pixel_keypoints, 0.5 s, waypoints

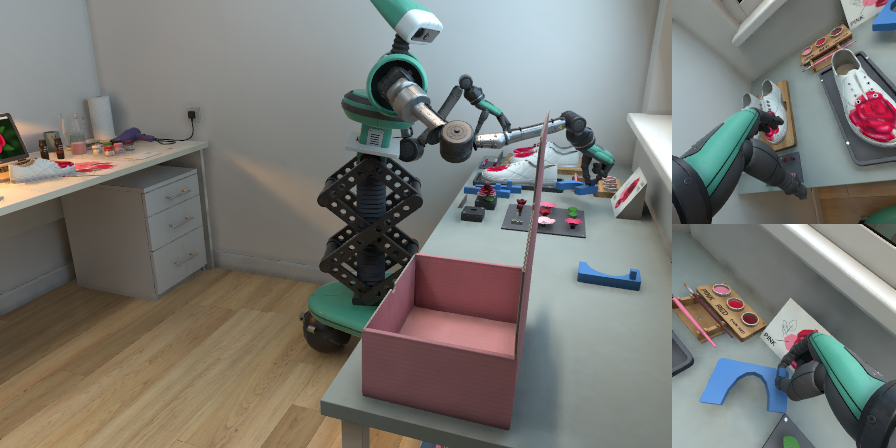R 778 -132 1649, 2 85 52, 100 -2 -1, 1, tips 13 36 124, 17 60 125, 6 44 64, -10 41 57, -21 41 52. L 586 -337 2053, 2 94 34, -99 -2 11, 96, tips 15 12 123, 21 -106 124, 4 -106 125, -13 -107 122, -28 -104 102. Base. Camera 519, -2 -94 -34

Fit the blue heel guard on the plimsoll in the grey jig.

R762376503750431503754431503t508528488i503474487m500501498r499503499l500501499 L655318500 B500500500
